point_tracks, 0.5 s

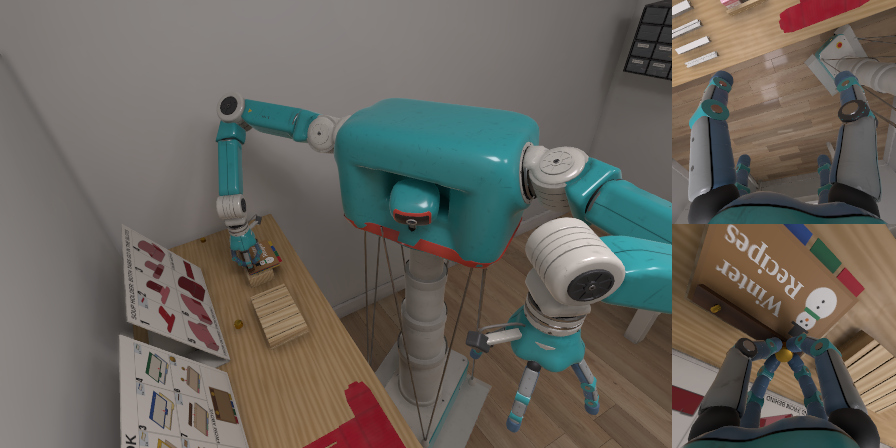R -276 121 1199, 10 80 59, 30 54 -79, 13, tips 0 -12 123, 13 0 123, 0 14 123, -14 0 123. L 263 208 511, 11 80 59, -80 -28 53, 126, tips 0 73 123, 73 0 123, 0 -73 123, -73 0 123. Base. Camera 851, -11 -80 -59
0: (239.0, 231.4, 1.128)
1: (248.0, 257.7, 1.212)
2: (249.2, 264.2, 1.186)
3: (0.000, -0.012, 0.123)
4: (0.013, 0.000, 0.123)
5: (0.000, 0.014, 0.123)
6: (-0.014, 0.000, 0.123)
10: (549.1, 319.1, 0.440)
11: (475.0, 351.3, 0.549)
12: (591.0, 405.1, 0.472)
13: (0.000, 0.073, 0.123)
14: (0.073, 0.000, 0.123)
15: (0.000, -0.073, 0.123)
16: (-0.073, 0.000, 0.123)
base: (0.000, 0.000, 0.000)

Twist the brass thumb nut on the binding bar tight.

0: (239.0, 231.3, 1.128)
1: (251.4, 259.5, 1.203)
2: (245.9, 262.5, 1.194)
3: (0.000, 0.000, 0.116)
4: (-0.002, 0.001, 0.115)
5: (0.000, -0.004, 0.113)
6: (0.003, 0.001, 0.114)
10: (549.0, 319.1, 0.440)
11: (475.0, 351.4, 0.549)
12: (590.9, 405.1, 0.472)
